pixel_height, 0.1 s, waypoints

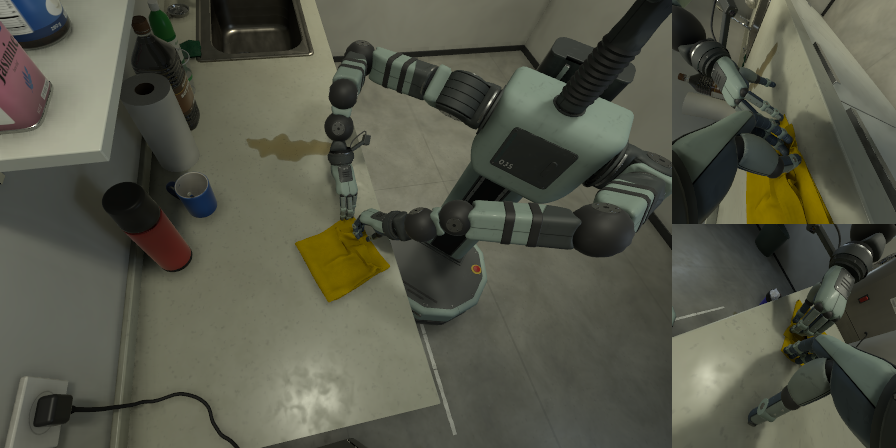R 76 743 493, -7 100 -3, 30 0 -95, 81, tips 12 -10 103, 17 88 104, 3 90 105, -11 91 103. L 130 741 389, -20 97 -12, 62 3 -78, 12, tips 13 -28 104, 17 -58 105, 3 -48 105, -11 -45 102. Camera 755, 6 87 49, 100 -7 0

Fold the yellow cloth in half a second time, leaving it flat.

R343200010502500498500t500500500i501503499m501500500r500500500 L366236011500500499491t500494500i500502500m500509500r500506500
